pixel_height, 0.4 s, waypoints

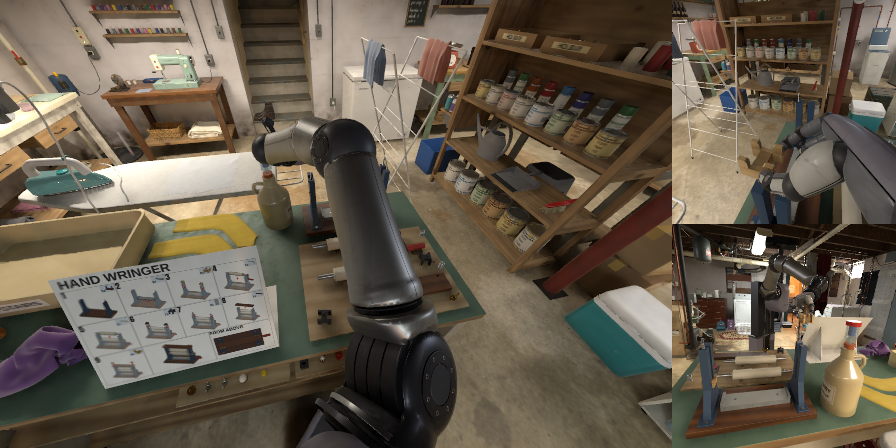R -92 367 660, -12 64 75, 99 1 15, 16, tips 14 20 104, 13 59 105, 5 38 53, -8 36 47. Base. Head -56 46. Camera 683, 0 72 70, 100 0 0

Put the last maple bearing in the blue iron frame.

R307156316500500500485t501514497i502486496m500500500r500500500 B499499500
